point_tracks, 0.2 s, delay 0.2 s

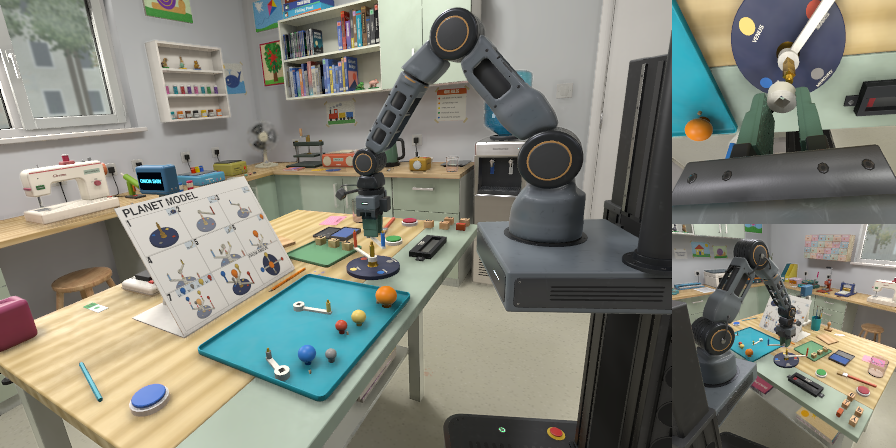R 101 17 1037, 8 96 28, 44 -29 85, 25. Base. Camera 437, -8 -96 -28
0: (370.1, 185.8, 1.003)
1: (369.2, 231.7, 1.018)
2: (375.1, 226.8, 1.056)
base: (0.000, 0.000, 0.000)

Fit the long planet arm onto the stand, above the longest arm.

0: (370.7, 186.5, 1.012)
1: (372.2, 230.7, 1.037)
2: (374.1, 228.4, 1.055)
